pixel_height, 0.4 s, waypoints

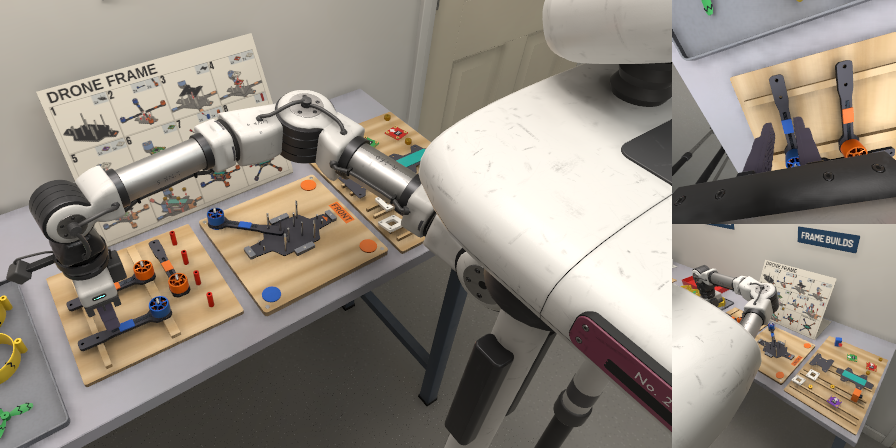R -340 732 535, 0 100 1, -52 -1 85, 25. Base. Camera 800, 2 70 71, 100 -2 0

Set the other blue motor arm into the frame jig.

R113326032499501500500
